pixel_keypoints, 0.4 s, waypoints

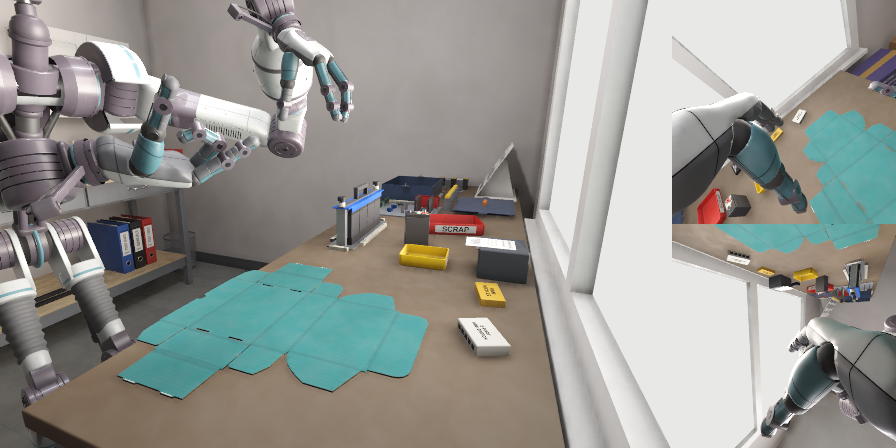R -172 -146 529, 75 -60 -28, 55 33 77, 85, tips 21 -14 152, 22 129 153, 8 54 93. L -54 -227 769, 0 97 26, -83 -14 53, 119, tips 22 14 152, 30 -130 154, 6 -130 154. Base. Camera 364, 0 -97 -26

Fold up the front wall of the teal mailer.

R332407513335392418410387432t500500500m500500500 L472237501447333500501332500 B500500500
